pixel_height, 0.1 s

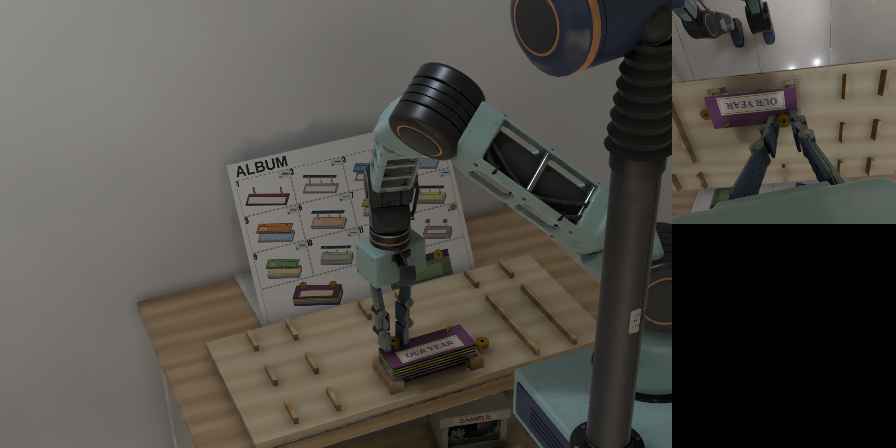R 39 1124 1453, 0 100 -1, -86 0 -51, 21. Base. Camera 1214, -3 53 85, 100 5 0

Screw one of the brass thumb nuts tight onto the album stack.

R393333089501556499494 B500500500
